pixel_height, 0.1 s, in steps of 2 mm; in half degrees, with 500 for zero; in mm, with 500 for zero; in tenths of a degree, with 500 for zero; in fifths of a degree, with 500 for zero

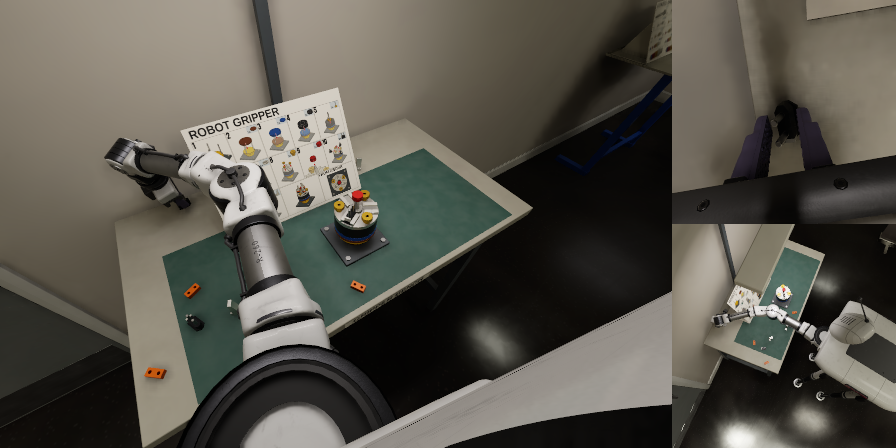R -462 594 574, 1 95 32, 60 25 -76, 25. Base. Head -21 51. Camera 1470, 0 78 63, 100 0 0

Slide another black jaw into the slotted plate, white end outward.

R180199438500500500475 B500500500
